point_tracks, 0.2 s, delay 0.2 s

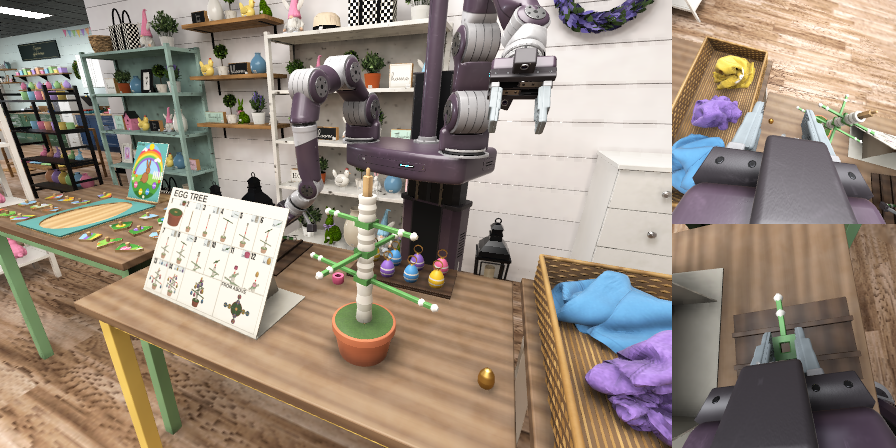R -205 31 1094, -59 64 50, 38 -33 86, 31. L 285 -161 523, -28 88 -39, -92 -13 37, 56. Base. Camera 1269, -1 -93 -36
0: (291.8, 208.5, 1.033)
1: (268.6, 235.2, 1.072)
2: (277.0, 229.7, 1.116)
10: (520.2, 68.2, 0.570)
11: (489.3, 120.5, 0.537)
12: (543.0, 121.5, 0.509)
base: (0.000, 0.000, 0.000)

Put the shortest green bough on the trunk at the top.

0: (299.0, 190.3, 0.963)
1: (275.1, 218.9, 1.004)
2: (277.6, 216.7, 1.023)
10: (520.6, 68.2, 0.569)
11: (489.6, 120.6, 0.537)
12: (543.3, 121.6, 0.509)
